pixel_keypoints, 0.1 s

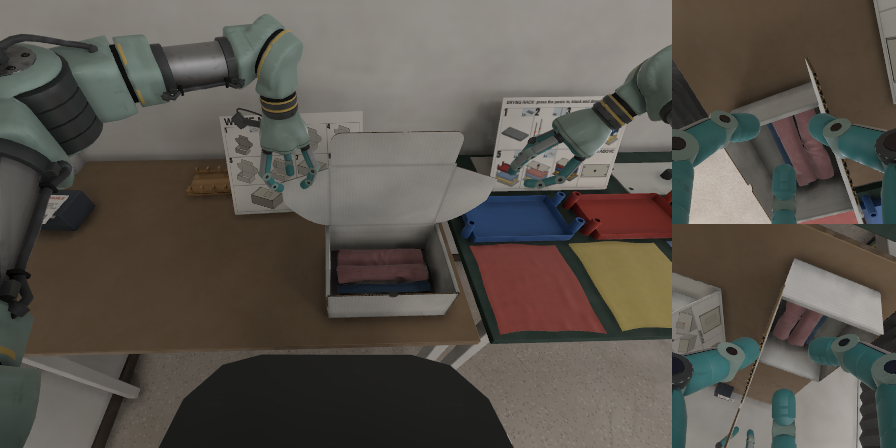R 394 -112 624, -52 50 70, -16 74 -65, 40, tips 0 -28 147, 24 14 146, -24 14 146. L -92 -92 606, 0 65 76, -18 -75 64, 40, tips 0 28 147, 24 -14 147, -24 -14 147. Base. Head 0 50. Camera 723, 0 -64 -77

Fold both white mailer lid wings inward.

R740358530676401526682429520t500500500i500500500m500500500 L447339535453406525457429532t500500501i500500500m500500500 B500500500
